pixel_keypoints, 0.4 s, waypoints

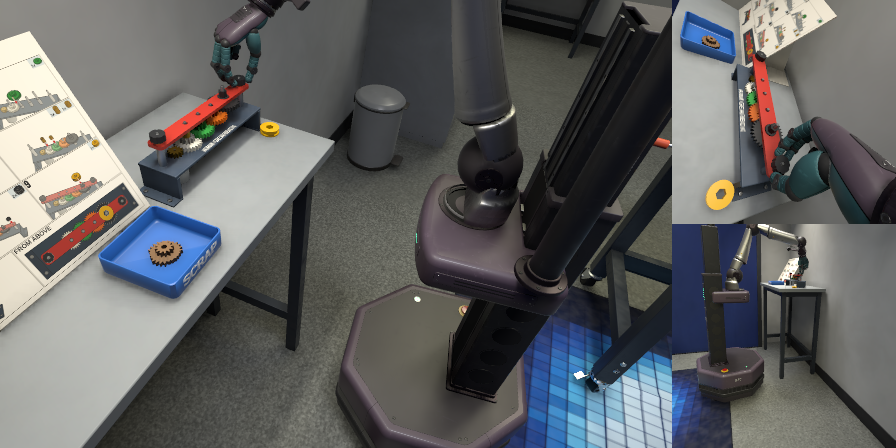R -197 -299 905, -11 73 68, -84 30 -45, 21, tips 15 28 125, 24 63 126, 6 65 126, -10 40 66, -21 40 59. Base. Camera 1357, 10 -73 -68

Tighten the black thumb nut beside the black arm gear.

R399190500408281493397281507t500512497i499495498m500492498r500500495l500500498 B500500500
